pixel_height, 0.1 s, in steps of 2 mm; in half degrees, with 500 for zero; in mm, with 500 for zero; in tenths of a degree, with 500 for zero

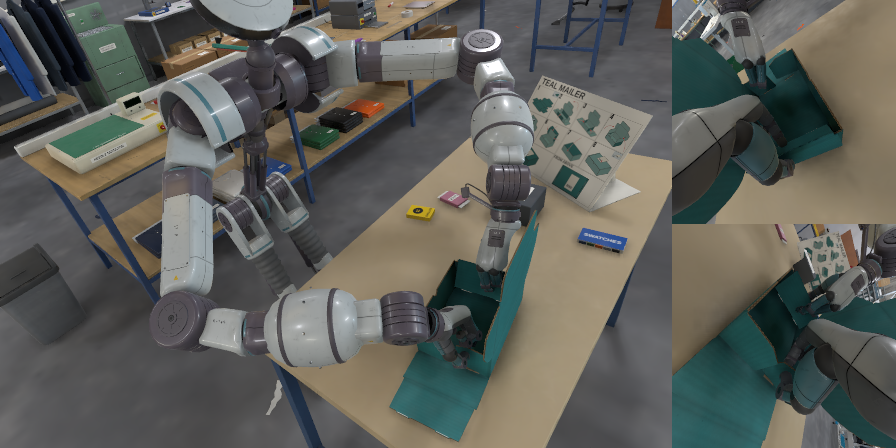R 153 829 568, 39 89 -26, 56 0 83, 0, tips 25 47 133, 28 66 135, 9 56 79. L 256 815 769, 13 98 12, 43 -17 89, 13, tips 22 -34 152, 24 -78 153, 9 -56 79. Base. Camera 1673, -10 60 80, 99 17 0

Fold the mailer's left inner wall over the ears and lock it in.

R470355422500499500501t501517490i504484490m500500500 L492280426484499509487t503471491i503520493m500500500 B500500500
